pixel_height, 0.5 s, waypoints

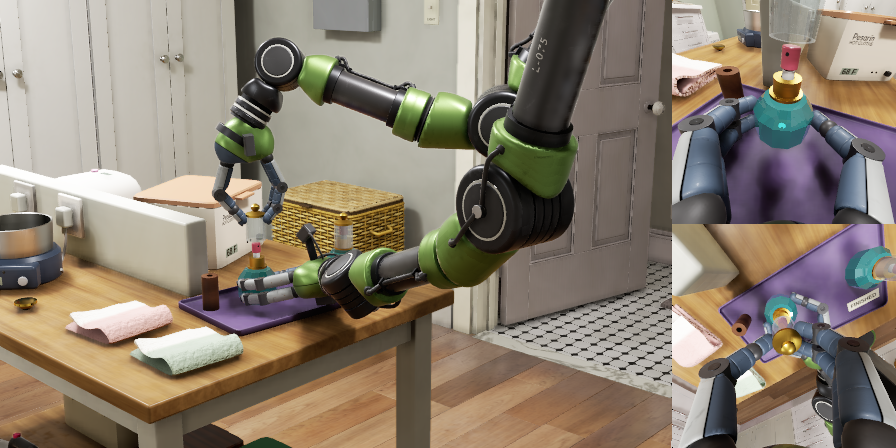R -134 387 1521, 8 100 2, 96 -8 28, 20, tips 0 -18 144, 12 19 146, -12 19 146. L -125 499 1519, -82 25 51, 53 0 85, 55, tips 0 35 145, 12 -36 147, -12 -37 146. Base. Camera 532, 0 26 97, 100 1 0

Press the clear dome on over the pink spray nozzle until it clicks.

R253234112500500499485t500526487i500475489m500475489 L260283032500500500485t500483497i500515498m500515498 B500500500
